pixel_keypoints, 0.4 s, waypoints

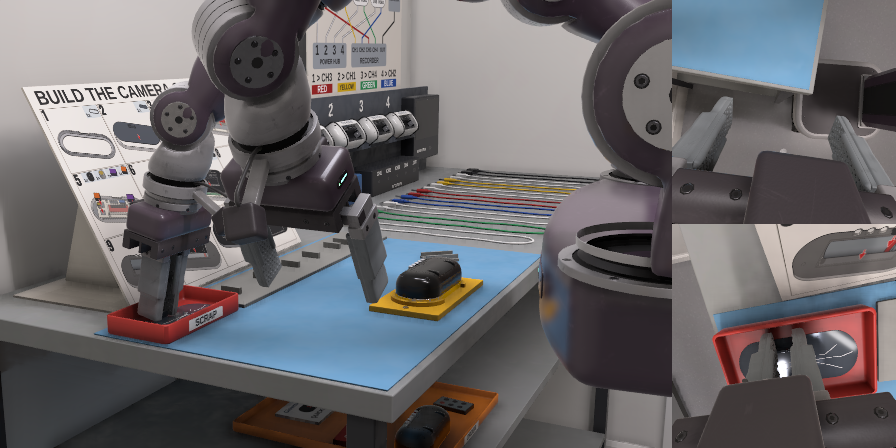R -203 92 974, -19 94 29, 46 -18 87, 17. L -14 43 731, 22 76 61, 89 10 -44, 94. Base. Camera 1089, 0 -98 -20

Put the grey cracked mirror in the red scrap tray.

R337472500308628494337611507 L446406500 B500500500
